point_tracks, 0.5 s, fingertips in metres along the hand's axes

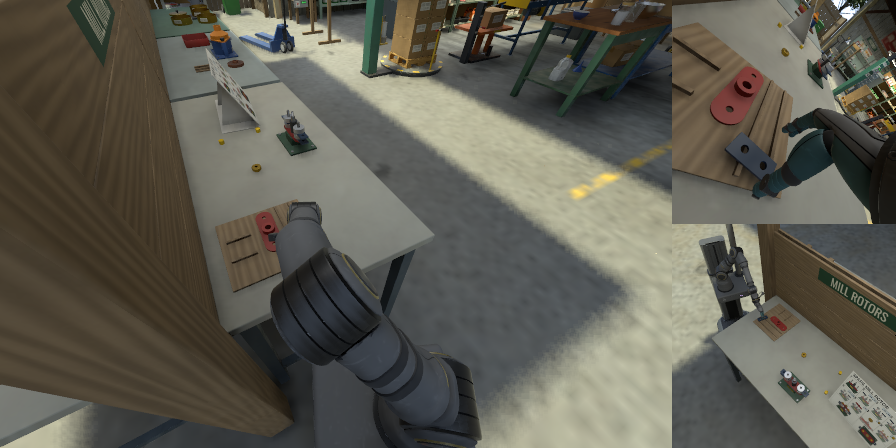R -99 36 754, -1 68 74, -17 -73 67, 78, tips 13 -6 104, 17 83 106, 3 87 105. Base. Head -6 49. Camera 669, 0 -66 -75
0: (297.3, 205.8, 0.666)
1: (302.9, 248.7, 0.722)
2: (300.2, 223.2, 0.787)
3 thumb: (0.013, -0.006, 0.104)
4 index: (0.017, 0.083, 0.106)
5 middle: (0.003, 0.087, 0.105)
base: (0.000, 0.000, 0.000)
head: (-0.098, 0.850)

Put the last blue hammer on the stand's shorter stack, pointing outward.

0: (297.8, 212.1, 0.683)
1: (303.1, 249.6, 0.748)
2: (300.8, 231.1, 0.795)
3 thumb: (0.013, 0.014, 0.104)
4 index: (0.018, 0.073, 0.105)
5 middle: (0.003, 0.073, 0.105)
head: (-0.101, 0.849)
